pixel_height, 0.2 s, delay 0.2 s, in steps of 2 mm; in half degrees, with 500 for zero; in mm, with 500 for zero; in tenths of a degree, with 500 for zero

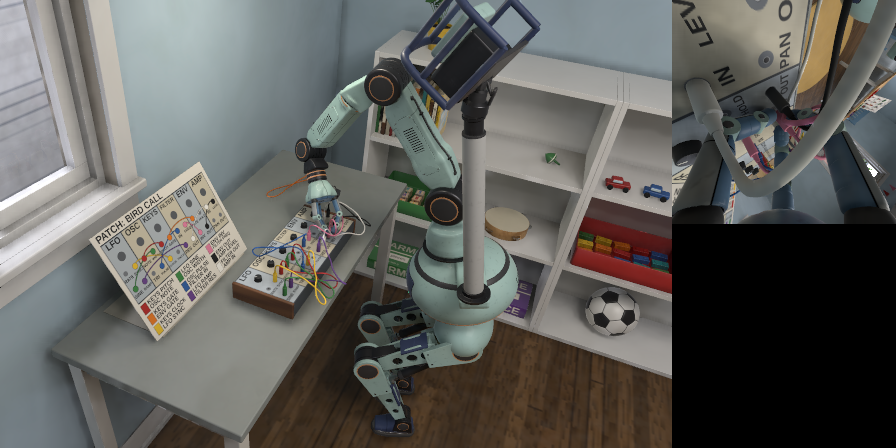R 44 964 1321, 27 71 -65, 36 -70 -62, 12, tips 0 -18 147, 11 4 146, -11 2 146. Base. Camera 1787, 4 58 81, 100 -7 0

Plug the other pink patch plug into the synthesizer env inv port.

R328229412541515511519t500498499i510510500m492509500 B500500500
